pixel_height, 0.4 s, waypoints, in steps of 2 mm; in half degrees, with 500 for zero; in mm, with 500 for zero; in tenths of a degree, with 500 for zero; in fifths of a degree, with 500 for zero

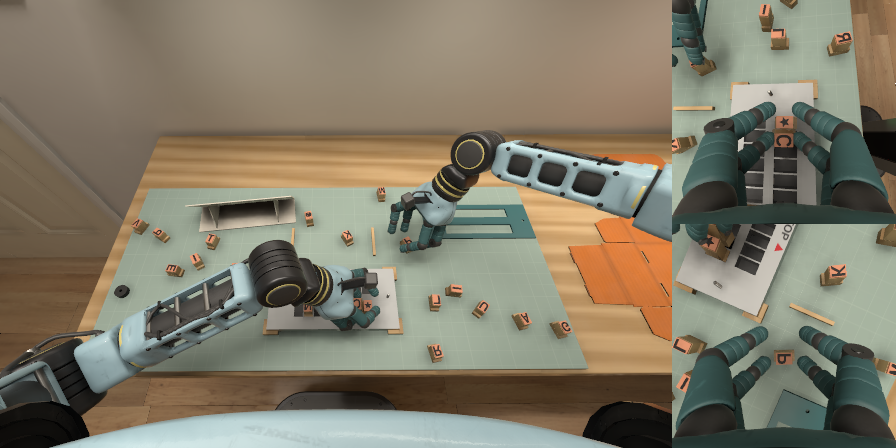R 142 562 327, -38 91 -18, -41 0 91, 30, tips 19 -23 131, 19 23 131, -19 23 130, -19 -23 131. L 52 562 189, 59 80 9, 1 11 -99, 15, tips 19 16 131, 19 -16 131, -19 -17 131, -19 17 131. Base. Head 0 57. Camera 1429, 0 84 54, 100 0 0

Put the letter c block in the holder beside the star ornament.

R402240425500499500502t500499500i500501500m500501500r500499500 L363303430497499507499t500499499i500500500m500508497r500491497 B500500500 E501500
